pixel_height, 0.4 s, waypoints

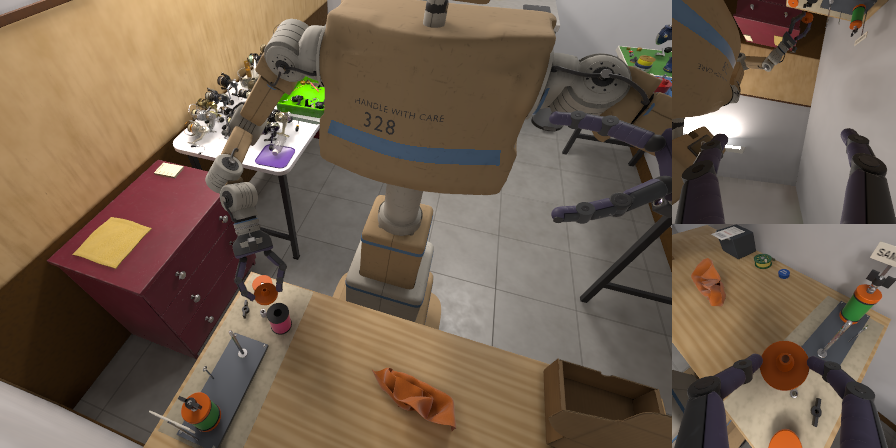R -184 732 431, 24 70 -67, -94 0 -34, 51, tips 0 -33 146, 0 34 146. L 267 263 326, -93 21 32, -27 21 -94, 126, tips 0 75 146, 0 -74 147. Base. Camera 886, -1 75 66, 100 2 0

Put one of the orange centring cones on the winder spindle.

R228323172500517500485t500528491i500458484 L563162622500500500500
